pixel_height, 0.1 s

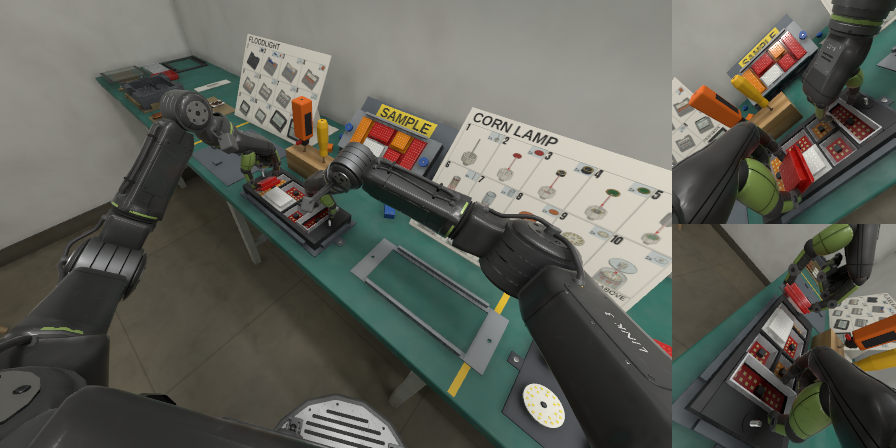R -32 465 467, 12 98 13, -71 -1 70, 24, tips 14 20 124, 15 74 125, 6 45 63, -10 43 55, -22 42 51. L -174 400 506, 0 100 0, -74 0 -67, 26, tips 15 -17 124, 15 -71 125, 6 -45 63, -10 -43 56, -22 -41 51. Base. Head 12 48. Camera 509, 0 75 67, 100 0 0

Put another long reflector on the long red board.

R323208044500500500485t501509499i501491499m500500500r500500500l500500500 L264178109500500500485t501487498i502512497m500500500r500500500l501501501 B500500500
